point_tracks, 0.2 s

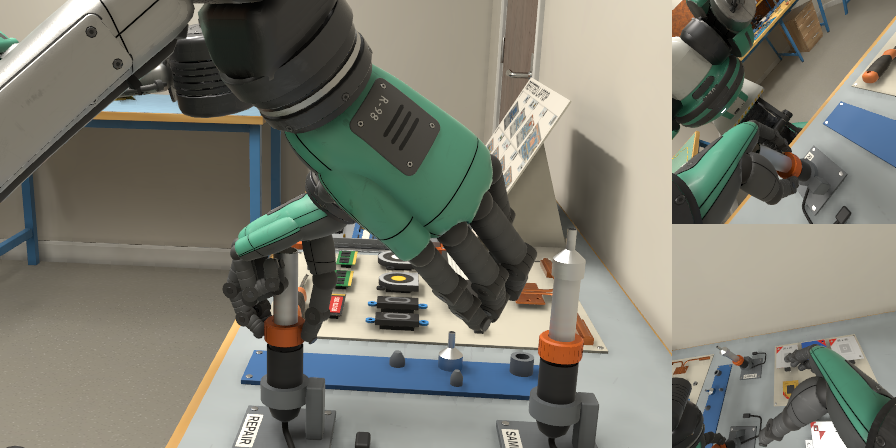R 48 2 494, 1 44 90, 88 42 -22, 96, tips 15 -12 123, 21 106 124, 4 106 125, -13 107 122, -28 104 102. L -48 92 751, -2 97 26, 92 12 -37, 31, tips 15 -22 124, 24 -69 126, 6 -68 125, -10 -43 56, -22 -42 51. Camera 402, 2 -96 -26
0: (433.5, 114.5, 0.386)
1: (330.2, 187.0, 0.507)
2: (503.2, 267.8, 0.481)
3: (0.015, -0.012, 0.123)
4: (0.021, 0.106, 0.124)
5: (0.004, 0.106, 0.125)
6: (-0.013, 0.107, 0.122)
7: (-0.028, 0.104, 0.102)
10: (283.8, 195.4, 0.720)
11: (308.2, 327.1, 0.742)
12: (258.6, 317.9, 0.761)
13: (0.015, -0.022, 0.124)
14: (0.024, -0.069, 0.126)
15: (0.006, -0.068, 0.125)
16: (-0.010, -0.043, 0.056)
17: (-0.022, -0.042, 0.051)

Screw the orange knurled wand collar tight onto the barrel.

0: (433.7, 114.6, 0.387)
1: (330.4, 187.1, 0.507)
2: (503.4, 267.8, 0.481)
10: (284.2, 194.8, 0.720)
11: (309.0, 326.0, 0.743)
12: (258.5, 318.0, 0.759)
13: (0.015, -0.021, 0.124)
14: (0.025, -0.070, 0.126)
15: (0.006, -0.069, 0.125)
